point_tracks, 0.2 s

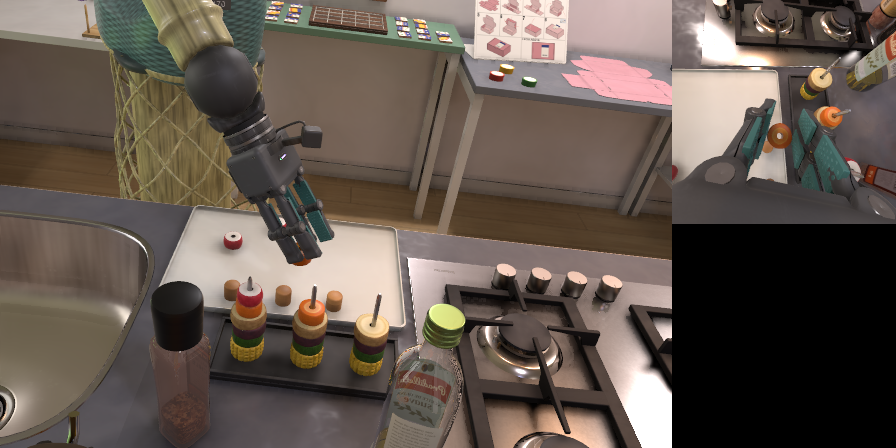R -40 21 768, 43 84 34, -36 50 -79, 33. Base. Camera 592, 11 -82 -56
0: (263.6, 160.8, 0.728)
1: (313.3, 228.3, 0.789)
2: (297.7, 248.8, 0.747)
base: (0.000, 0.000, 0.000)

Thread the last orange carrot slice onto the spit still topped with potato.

0: (287.2, 163.7, 0.689)
1: (337.5, 235.5, 0.748)
2: (322.6, 256.4, 0.708)
